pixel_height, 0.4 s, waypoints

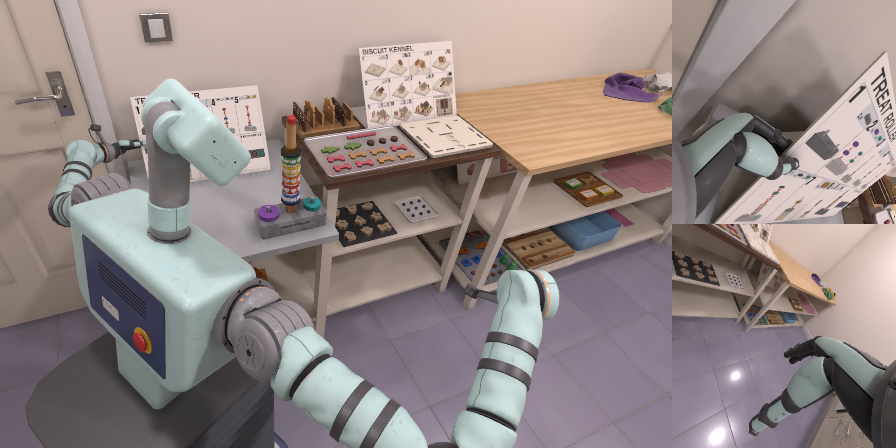R 379 674 518, 0 100 0, 63 0 78, 81, tips 13 -10 103, 18 89 104, 3 90 105. L -576 810 1287, 92 0 38, 33 -50 -80, 0, tips 13 -31 104, 21 -41 105, 6 -42 104. Base. Camera 942, 5 65 75, 100 -8 0

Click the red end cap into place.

R504321268t500500500i500500500 L149141133500500500501t502489496i497506497m499502499 B500500500
